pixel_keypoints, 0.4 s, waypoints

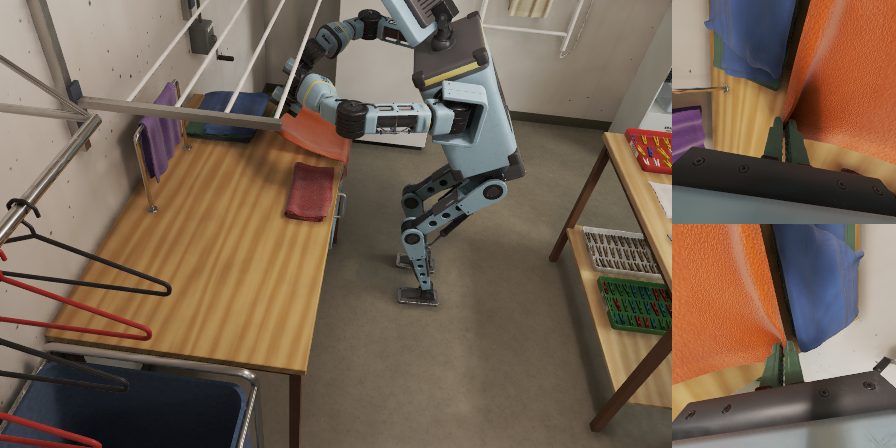R -203 -540 2123, -57 55 61, -81 -49 -31, 5. L -233 -385 1959, -58 55 60, 81 49 32, 6. Base. Camera 1994, 6 -72 -69

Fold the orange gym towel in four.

R457251488438281484436278486 L444294487427330486421320482 B500500500
